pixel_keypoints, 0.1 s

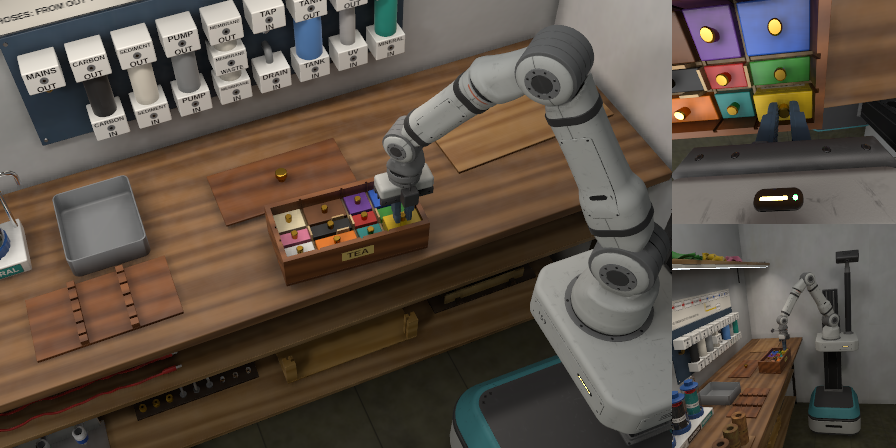R 138 -19 1760, 3 63 78, 95 -25 16, 14. Base. Camera 1463, -3 -62 -78

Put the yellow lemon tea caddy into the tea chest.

R567434506558493506570489506 B500500500
